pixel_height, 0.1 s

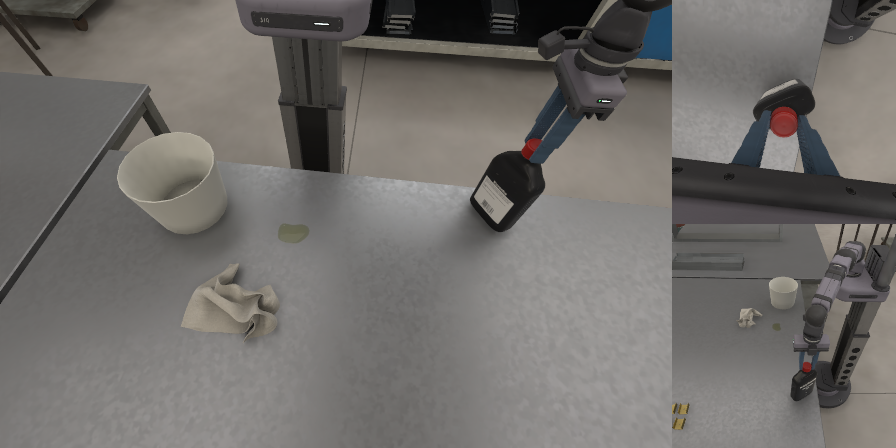R 376 438 439, 0 100 0, 12 0 99, 39. Camera 661, 0 85 53, 100 0 0

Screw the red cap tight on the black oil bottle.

R531152209500552500490
